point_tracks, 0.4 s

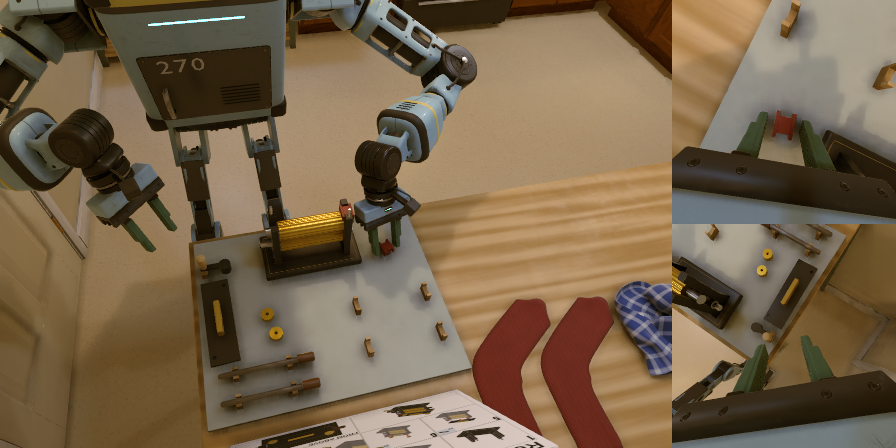R -319 20 830, 33 73 60, -52 67 -53, 44. L 110 47 1016, 13 82 55, -88 35 -31, 42. Base. Camera 872, 4 -59 -80
0: (116.9, 182.0, 0.757)
1: (170.4, 222.0, 0.847)
2: (145.0, 246.2, 0.813)
10: (380.7, 197.8, 0.949)
11: (372.9, 249.3, 1.006)
12: (396.7, 239.0, 1.025)
base: (0.000, 0.000, 0.000)

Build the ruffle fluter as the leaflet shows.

0: (116.8, 182.2, 0.757)
1: (170.3, 222.1, 0.847)
2: (144.9, 246.4, 0.813)
10: (380.6, 197.9, 0.949)
11: (380.6, 246.0, 1.013)
12: (389.0, 242.4, 1.019)
